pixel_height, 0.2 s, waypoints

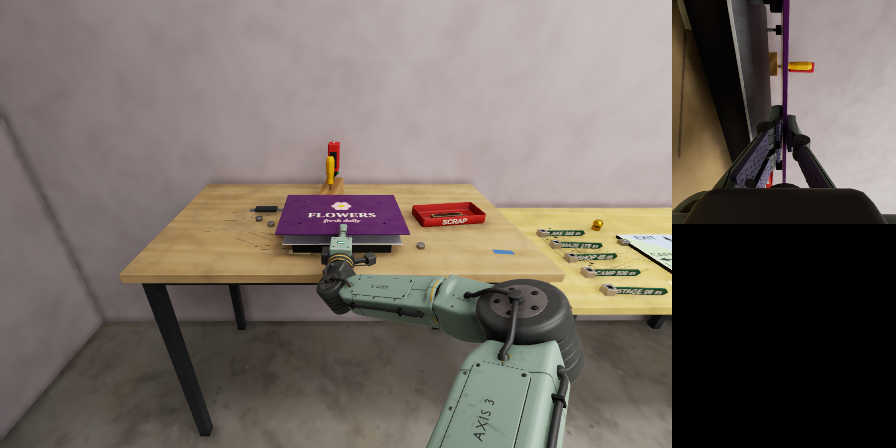R 20 429 744, 7 -3 100, 0 -100 -3, 4. Base. Camera 514, 0 48 88, 100 0 0

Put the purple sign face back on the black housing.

R342231083502500500496 B500500500
